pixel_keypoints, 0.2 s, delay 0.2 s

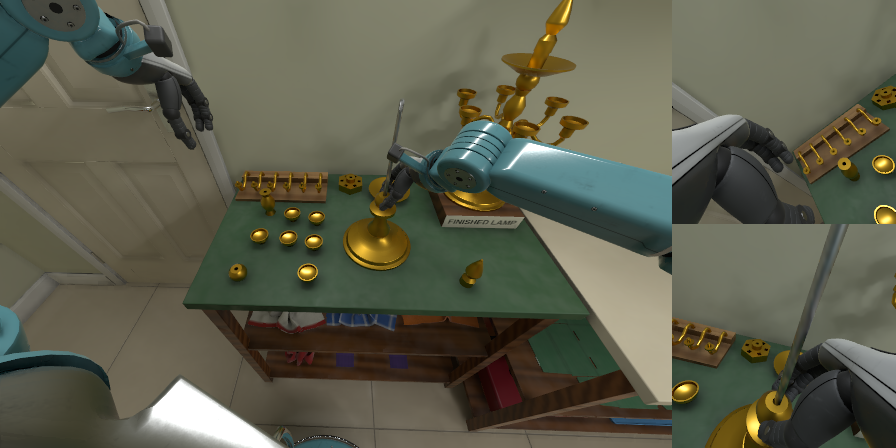R 106 -55 526, -44 55 71, 27 -67 69, 31, tips 15 23 124, 24 69 125, 6 69 125. L -247 -163 439, 7 69 72, 3 72 -69, 50, tips 15 -14 124, 24 -79 125, 7 -79 125. Base. Camera 489, 0 -69 -72

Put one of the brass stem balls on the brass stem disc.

R588398502547474494550448508t500493500i500507500m500507500 L321241500352377496367347504t500500500i499500500m500500500 B500500500
